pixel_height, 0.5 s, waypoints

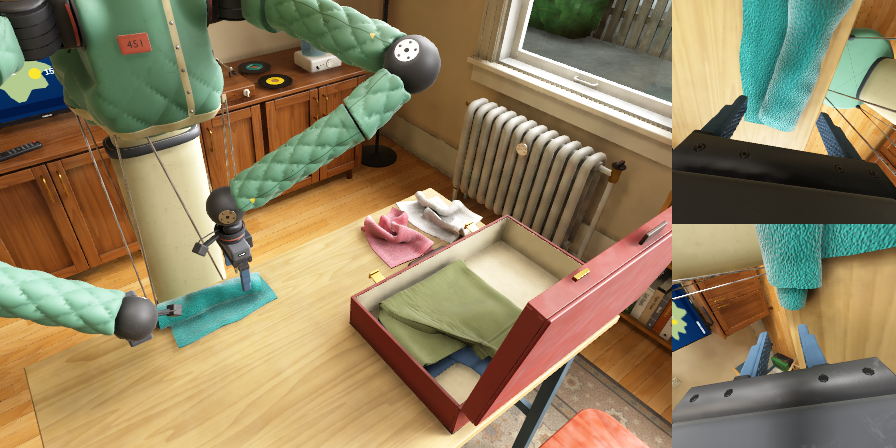R -466 885 742, -40 71 59, 39 71 -59, 38. L -238 863 869, 0 100 0, -54 0 84, 94. Base. Camera 939, 0 63 78, 100 -1 0

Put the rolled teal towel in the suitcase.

R137306087469500478528 L237272076 B500500500
